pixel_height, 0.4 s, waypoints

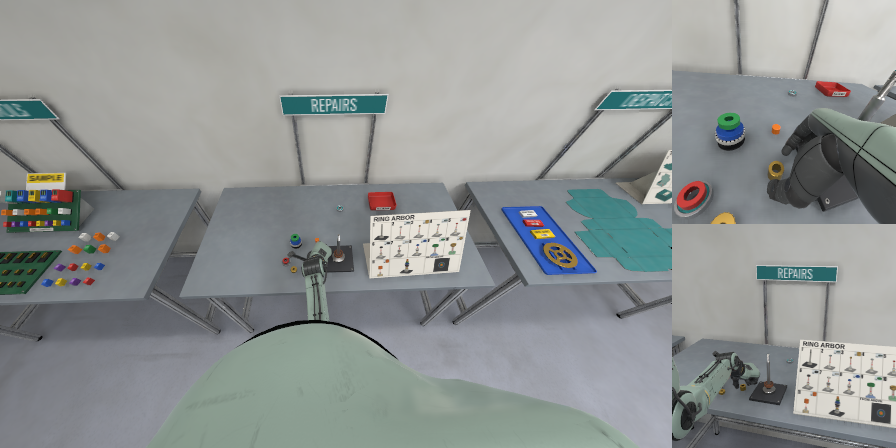R -110 912 541, -35 91 24, 52 -2 86, 28, tips 20 24 148, 20 89 150, 8 52 90, -13 48 80. Base. Head -18 51. Camera 954, 0 78 63, 100 0 0

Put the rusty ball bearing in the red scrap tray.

R329263073500513500509t499494500i500506500m499500500r500500500 B500500500
